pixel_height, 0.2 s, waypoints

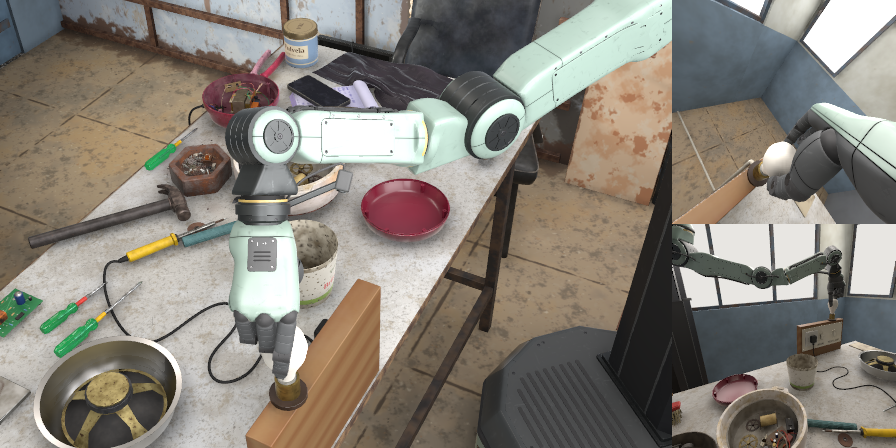R -84 800 688, 0 100 0, -3 0 -100, 36, tips 19 19 149, 19 93 150, 8 54 76, -14 52 68. Camera 1104, -1 66 75, 100 2 0

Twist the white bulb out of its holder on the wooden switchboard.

R283342307500510500501t500499500i500501500m500499501r500499500
